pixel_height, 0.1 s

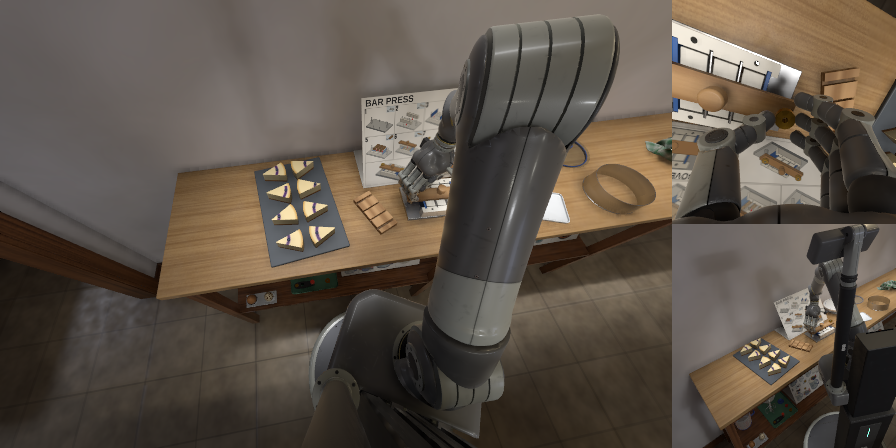R 264 659 485, -13 99 -8, -91 -15 -40, 26, tips 0 -24 175, 30 21 177, 0 25 178, -30 21 177. Base. Camera 755, 0 88 47, 100 0 0

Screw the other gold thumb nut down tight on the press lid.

R416188093500500500485t500504499i500500500m500494499r500500500 B500500500
